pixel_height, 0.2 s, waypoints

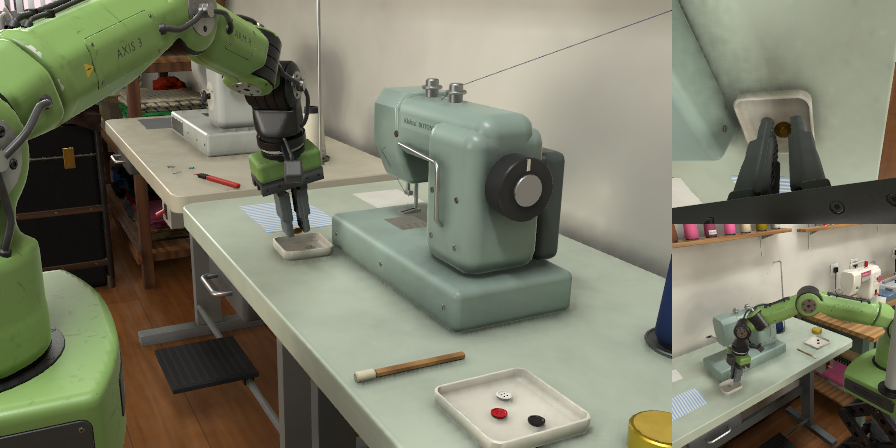R -64 334 1092, 10 96 24, -91 19 -37, 14. Camera 388, 0 29 96, 100 1 0

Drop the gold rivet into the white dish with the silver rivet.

R292223045503501499486
